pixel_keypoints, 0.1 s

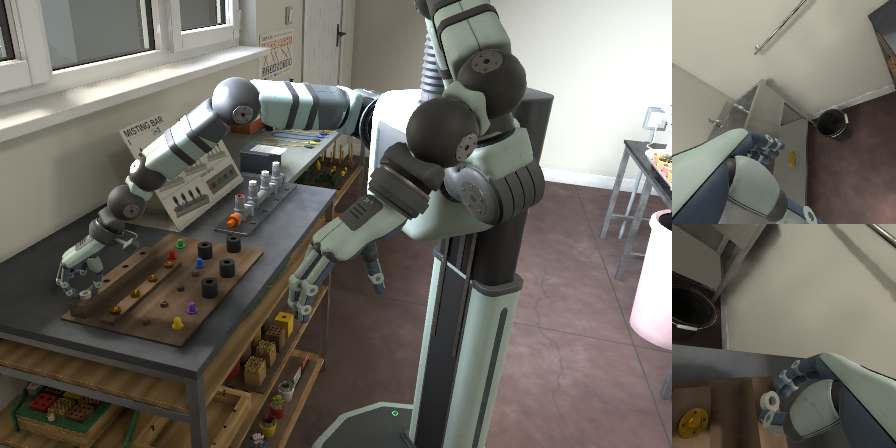R -506 133 1073, -7 90 43, -92 11 -39, 24, tips 13 22 104, 20 59 105, 5 58 105, -8 34 55. L 4 77 579, -5 90 43, 91 -14 40, 81, tips 13 10 103, 18 -89 104, 3 -89 105, -11 -90 102. Base. Camera 662, 5 -90 -43

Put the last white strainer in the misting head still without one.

R241520501260596500239601502t500503499i500498500m500498500r500499500 L509451500543591500459618500 B500500500
